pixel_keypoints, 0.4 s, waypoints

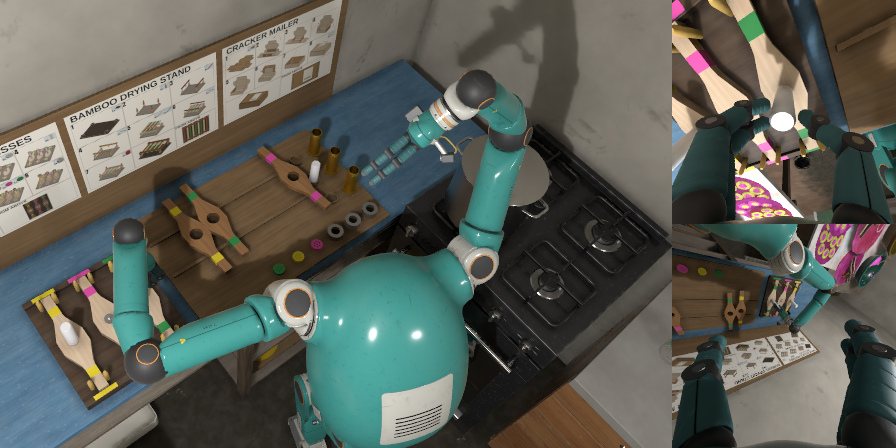R 88 -120 1251, -72 54 43, -27 36 -89, 126, tips 0 -75 146, 12 74 147, -12 74 147. L -499 155 1602, -15 57 81, 97 -7 23, 30, tips 0 24 145, 12 -23 147, -12 -23 146. Base. Camera 1600, 13 -54 -83

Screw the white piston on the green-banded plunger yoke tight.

R590354499i500500500m500500500 L298551500311576507298602493t500500501i500499500m500500500 B500500500
